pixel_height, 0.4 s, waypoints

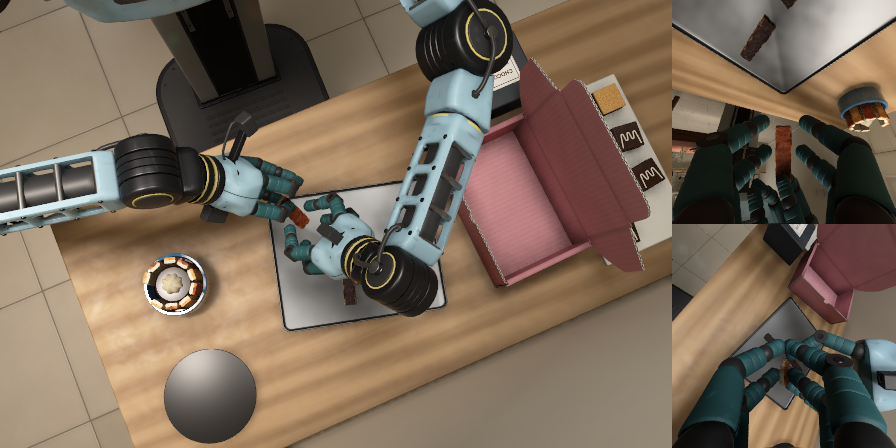R -61 868 162, 63 77 5, 67 -51 -54, 0, tips 19 -6 130, 19 7 131, -19 11 132, -19 -11 132. L -30 911 118, -50 78 39, -62 0 -79, 30, tips 19 23 131, 19 -23 131, -19 -21 130, -19 21 130. Base. Camera 1060, 1 99 13, 100 -1 0

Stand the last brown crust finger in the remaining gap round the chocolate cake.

R261195209510523507500t500502499i500497499m500493498r500507498 L333228153488505494502t500503500i500497500m500495501r500505501 B500500500
